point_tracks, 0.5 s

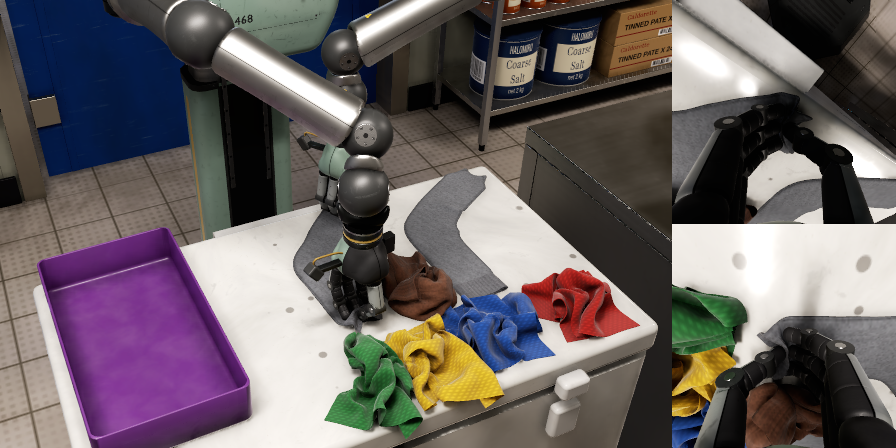R 39 137 1333, 0 79 61, -56 -50 66, 0, tips 0 -7 142, 23 8 145, 0 11 146, -23 8 145. L 16 -31 1556, 1 80 60, 58 -50 65, 0, tips 0 7 142, 23 -7 145, 0 -11 145, -23 -7 145. Base. Camera 1780, 0 -80 -60
0: (361.3, 250.6, 1.260)
1: (363.4, 312.7, 1.326)
2: (355.9, 305.4, 1.339)
3: (0.000, -0.007, 0.142)
4: (0.023, 0.008, 0.145)
5: (0.000, 0.011, 0.146)
6: (-0.023, 0.008, 0.145)
10: (343.6, 151.3, 1.484)
11: (346.8, 203.5, 1.563)
12: (340.7, 208.8, 1.550)
13: (0.000, 0.007, 0.142)
14: (0.023, -0.007, 0.145)
15: (0.000, -0.011, 0.145)
16: (-0.023, -0.007, 0.145)
base: (0.000, 0.000, 0.000)

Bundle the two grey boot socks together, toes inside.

0: (361.6, 241.3, 1.251)
1: (363.7, 304.3, 1.317)
2: (356.3, 297.1, 1.330)
3: (0.000, -0.002, 0.141)
4: (0.023, 0.006, 0.145)
5: (0.000, 0.006, 0.145)
6: (-0.023, 0.006, 0.145)
10: (343.4, 143.5, 1.473)
11: (346.8, 196.4, 1.552)
12: (340.6, 201.6, 1.539)
13: (0.000, 0.003, 0.141)
15: (0.000, -0.007, 0.144)
